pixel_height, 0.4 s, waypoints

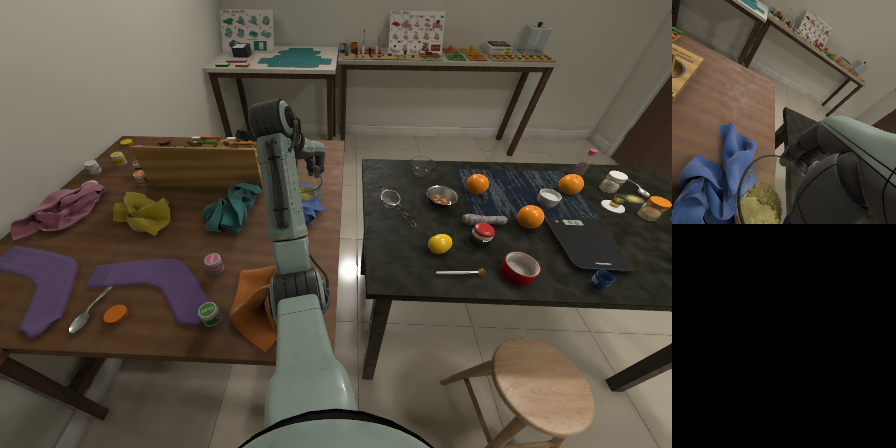R -87 482 666, 1 100 0, 43 0 90, 97, tips 19 -6 149, 31 112 151, 8 110 150, -13 52 67. Base. Head 0 44. Camera 666, 0 70 72, 100 0 0

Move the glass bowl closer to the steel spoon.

R252195150500493501485t500512502i500496501m500492500r500500500
